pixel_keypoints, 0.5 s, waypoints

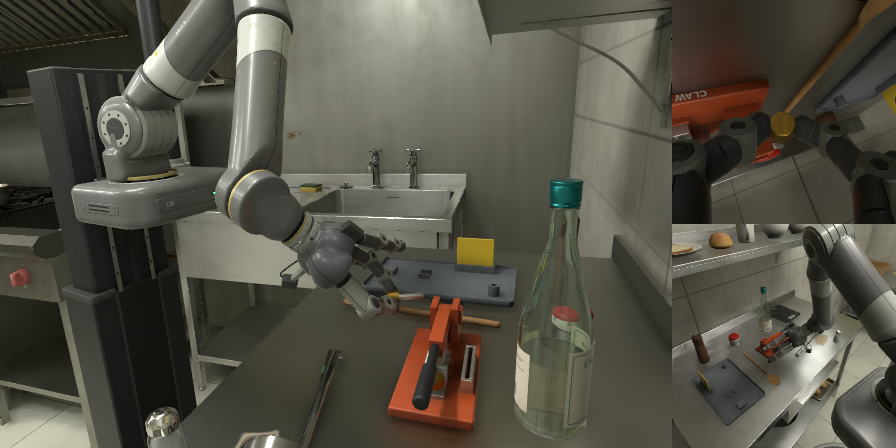R 86 116 748, 73 55 40, 4 -62 78, 14, tips 0 -21 175, 30 96 176, 0 16 177, -30 101 174. Camera 389, -5 -97 -25

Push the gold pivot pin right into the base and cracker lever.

R499561489552627495554611476t500524489i500500500m500463479r500506496
